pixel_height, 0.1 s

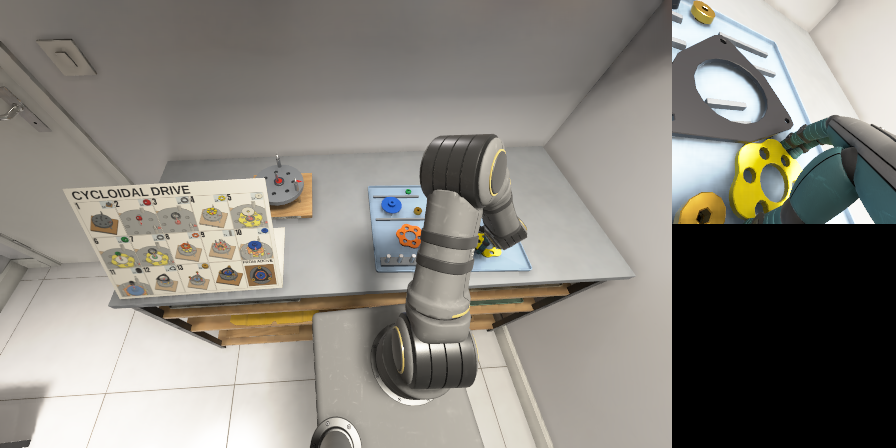R 441 673 377, 0 100 1, 79 -1 61, 71, tips 13 0 104, 20 83 106, 6 83 105. Base. Head -6 57. Camera 689, 0 83 55, 100 0 0

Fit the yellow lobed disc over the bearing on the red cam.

R488241025500500500485t500508500i500496501m500496500 B500500500
